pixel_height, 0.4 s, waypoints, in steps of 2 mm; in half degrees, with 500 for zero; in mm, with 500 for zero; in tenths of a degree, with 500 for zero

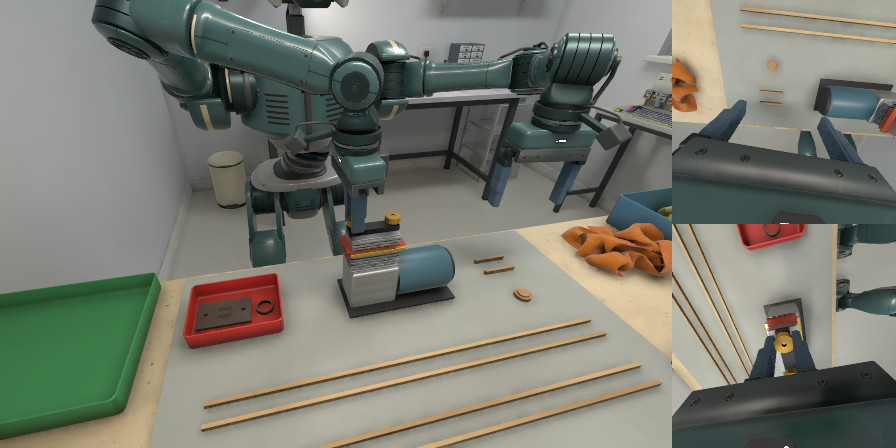R 31 286 435, 2 100 1, -26 0 97, 23. L 323 266 475, 0 100 0, -100 0 -9, 100. Base. Camera 1279, 0 56 83, 100 0 0

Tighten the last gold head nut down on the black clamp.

R355218498499441499515 L526196506 B500500500
